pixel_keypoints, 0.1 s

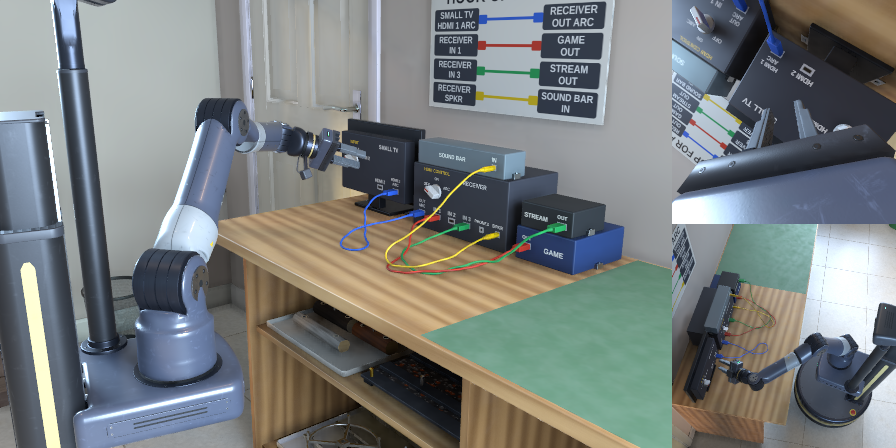R 59 -172 1789, 93 23 28, -37 58 73, 32. Base. Camera 478, -1 -96 -27

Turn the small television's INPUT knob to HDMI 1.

R468390526513393525506414524 B500500500
